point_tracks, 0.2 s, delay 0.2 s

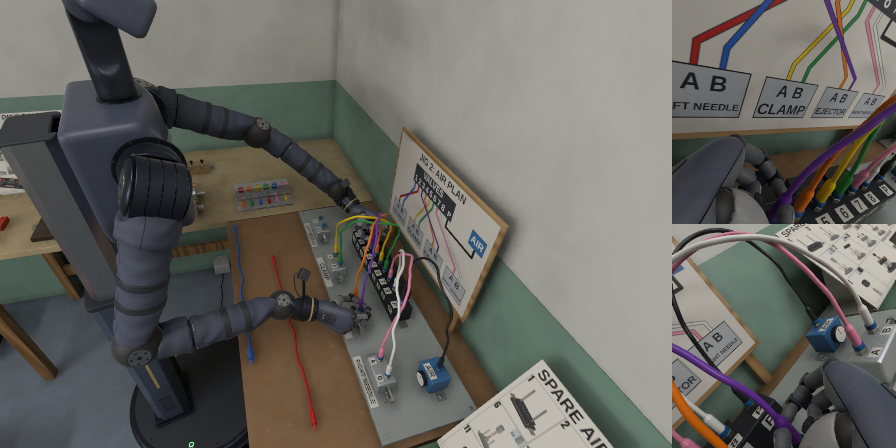R 75 211 945, 69 -13 71, 67 49 -56, 0, tips 18 36 105, 19 56 108, 7 45 63, -10 43 56, -22 42 51. L 120 58 1122, 6 95 -32, -100 4 -7, 0, tips 18 -36 106, 19 -56 108, 7 -45 62, -10 -42 56, -22 -42 51. Base. Camera 843, 4 -78 -63
0: (331.6, 316.9, 0.860)
1: (360.5, 300.1, 0.951)
2: (365.8, 304.7, 0.940)
3: (0.018, 0.036, 0.105)
4: (0.019, 0.056, 0.108)
5: (0.007, 0.045, 0.063)
6: (-0.010, 0.043, 0.056)
7: (-0.022, 0.042, 0.051)
10: (369.4, 206.1, 1.160)
11: (369.7, 241.5, 1.121)
12: (376.0, 241.3, 1.123)
13: (0.018, -0.036, 0.106)
14: (0.019, -0.056, 0.108)
15: (0.007, -0.045, 0.062)
16: (-0.010, -0.042, 0.056)
17: (-0.022, -0.042, 0.051)
base: (0.000, 0.000, 0.000)

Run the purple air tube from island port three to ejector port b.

0: (331.0, 318.1, 0.865)
1: (359.8, 301.5, 0.955)
2: (365.2, 306.1, 0.944)
3: (0.021, 0.054, 0.095)
4: (0.024, 0.037, 0.094)
7: (-0.021, 0.042, 0.051)
10: (368.7, 207.2, 1.166)
11: (369.2, 242.6, 1.128)
12: (375.4, 242.3, 1.129)
13: (0.021, -0.054, 0.095)
14: (0.023, -0.037, 0.095)
16: (-0.010, -0.043, 0.056)
17: (-0.021, -0.042, 0.051)
base: (0.000, 0.000, 0.001)
